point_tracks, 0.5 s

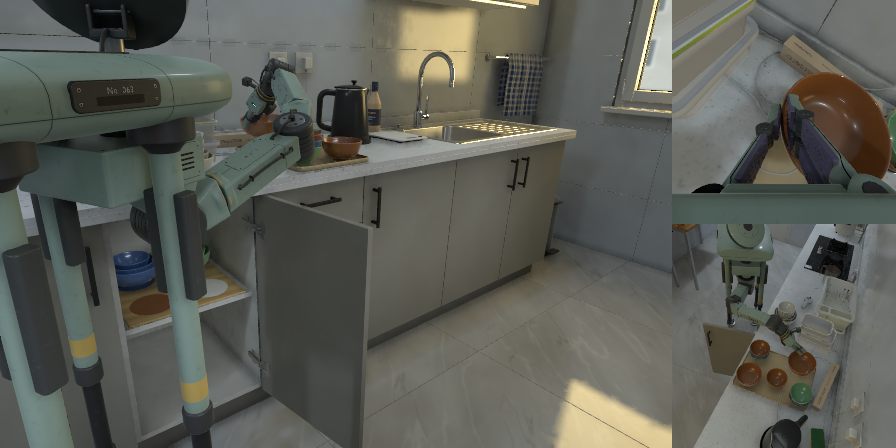R -295 -340 1527, -52 42 74, 51 -55 67, 7. Base. Camera 1150, 2 -94 -34
0: (261.1, 98.6, 1.438)
1: (243.9, 122.6, 1.518)
2: (249.1, 119.4, 1.536)
base: (0.000, 0.000, 0.000)

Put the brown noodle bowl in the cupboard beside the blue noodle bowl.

0: (264.8, 92.5, 1.328)
1: (242.9, 118.5, 1.398)
2: (246.3, 115.9, 1.413)
